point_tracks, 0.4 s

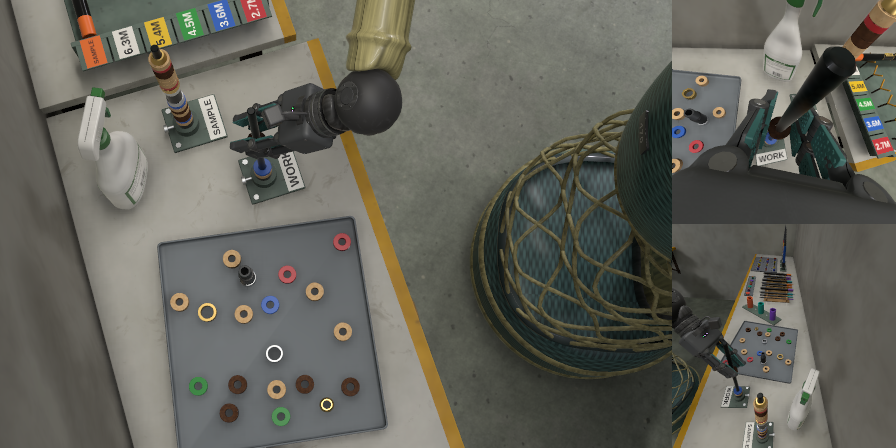R -124 -131 1228, -72 12 68, 8 -97 25, 28. Camera 1371, 2 -24 -97
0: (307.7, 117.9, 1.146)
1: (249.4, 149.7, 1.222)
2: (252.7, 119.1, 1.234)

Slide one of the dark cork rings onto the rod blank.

0: (307.7, 137.9, 1.225)
1: (254.1, 158.1, 1.305)
2: (255.4, 146.1, 1.310)
